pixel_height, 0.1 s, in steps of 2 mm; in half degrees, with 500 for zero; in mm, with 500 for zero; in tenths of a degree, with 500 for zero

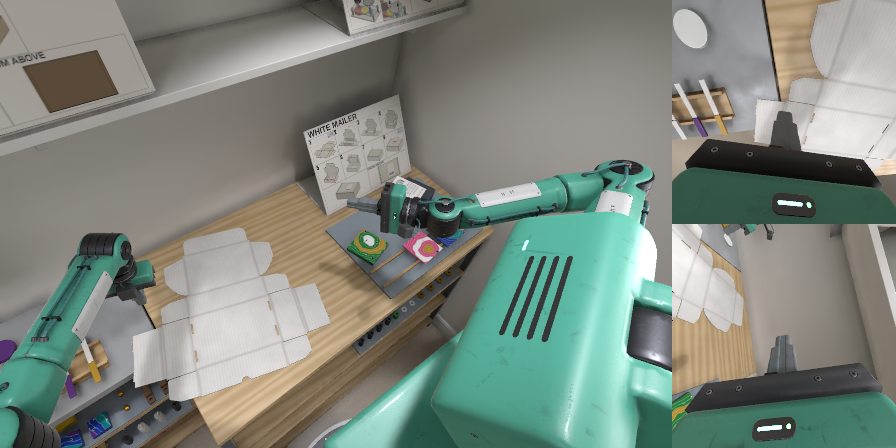R 88 632 586, -92 20 32, -13 -97 21, 0. L -417 850 429, 1 100 0, 94 -1 35, 0. Base. Camera 1799, 6 77 63, 100 -8 0

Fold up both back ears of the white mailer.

R348200573472520502500 L140298474500500500501 B500500500
